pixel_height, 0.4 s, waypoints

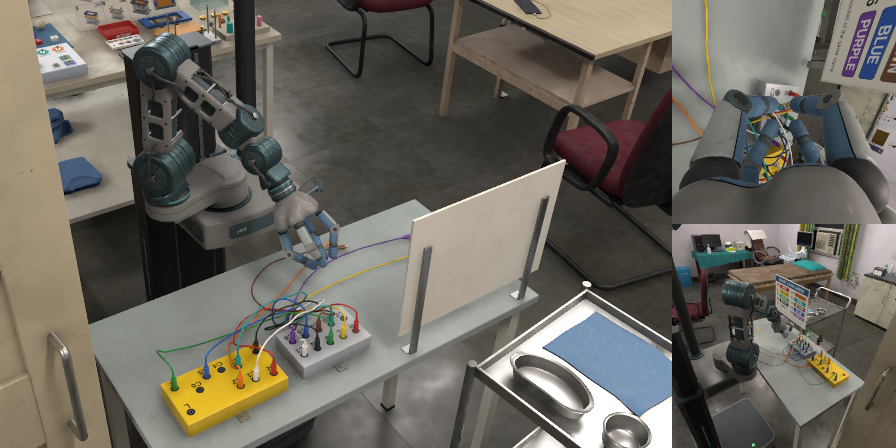R 22 1126 1384, 53 76 -37, -4 -41 -91, 28, tips 0 -24 158, 24 0 157, 0 24 157, -23 0 157. Base. Camera 1289, 3 60 80, 100 -5 0

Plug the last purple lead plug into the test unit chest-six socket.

R350237154490453491501t500500500i500500500m500501500r500500500 B500500500
